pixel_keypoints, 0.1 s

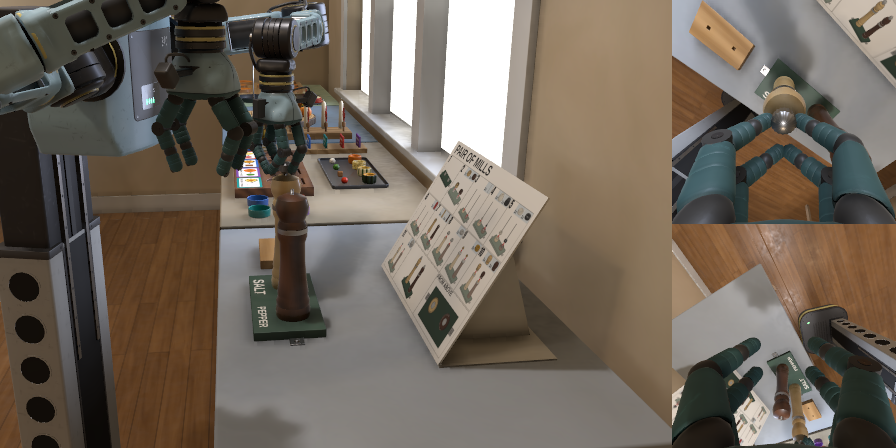R -162 -80 892, -1 95 31, -95 -11 30, 48, tips 18 -32 131, 19 32 131, -19 32 131, -19 -32 131. L -103 -101 1259, -1 95 31, 72 22 -66, 18, tips 19 17 131, 19 -18 131, -19 -6 127, -19 6 128. Base. Camera 542, 1 -95 -31

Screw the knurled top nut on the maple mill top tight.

R366258500393406501349400499t500500500i500500500m500500500r500500500 L438310508439413509438409507t500488496i500521491m500509496r500492495 B500500500
